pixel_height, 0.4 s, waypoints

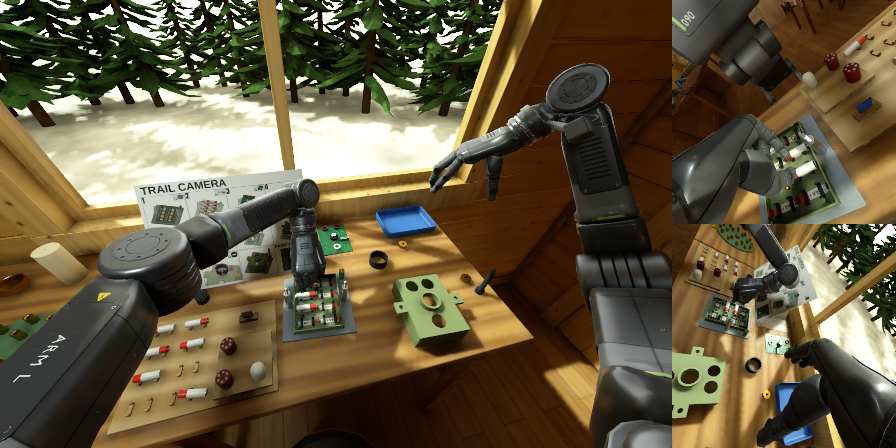R 281 276 435, 0 100 0, -96 0 30, 96, tips 15 -12 123, 21 106 124, 4 106 125, -13 107 122, -28 104 102. L -79 493 346, 0 100 0, -17 0 98, 5, tips 14 -34 124, 16 -62 125, 7 -44 65, -10 -42 57, -22 -41 52. Base. Camera 563, 0 65 76, 100 -1 0

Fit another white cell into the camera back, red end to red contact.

R461190287500500499500t500500500r500500500 L264283120500501500501t501502500i500500500m499501507r500501506l501501505 B500500500
